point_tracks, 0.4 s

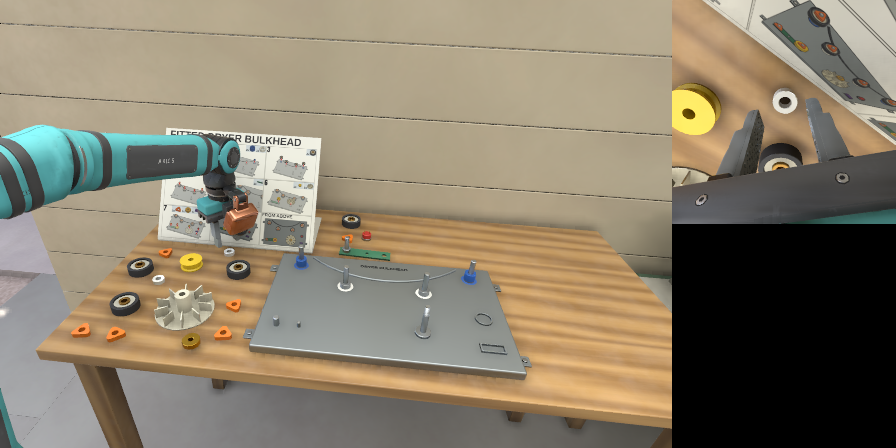R -276 37 1006, -4 86 50, 72 -33 61, 40. Camera 595, 4 -86 -50
0: (221.0, 194.9, 0.946)
1: (215.4, 241.7, 0.988)
2: (236.5, 233.5, 1.025)

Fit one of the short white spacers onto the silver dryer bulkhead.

0: (221.7, 195.3, 0.946)
1: (216.0, 242.1, 0.988)
2: (237.1, 233.8, 1.025)
